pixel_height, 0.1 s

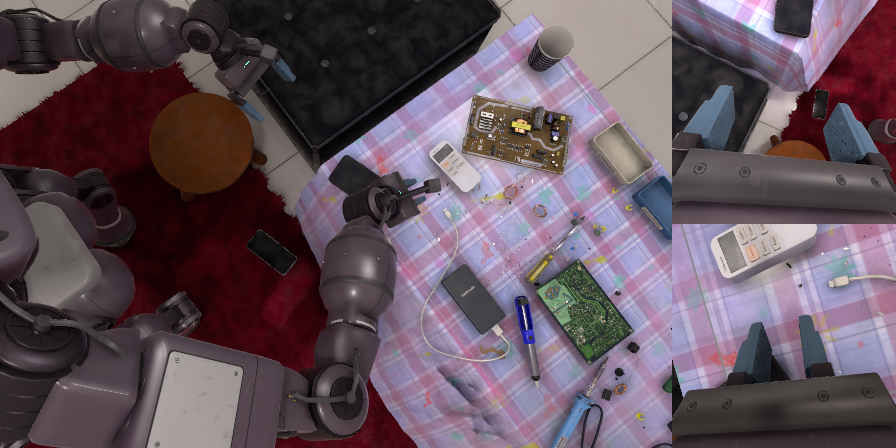R 160 1002 195, 59 74 31, 46 0 -89, 30. L -125 914 374, 57 70 -42, -59 -1 -81, 90. Camera 1058, 0 99 13, 100 0 0

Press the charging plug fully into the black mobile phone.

R417195057501480500500 L287109130500500500504
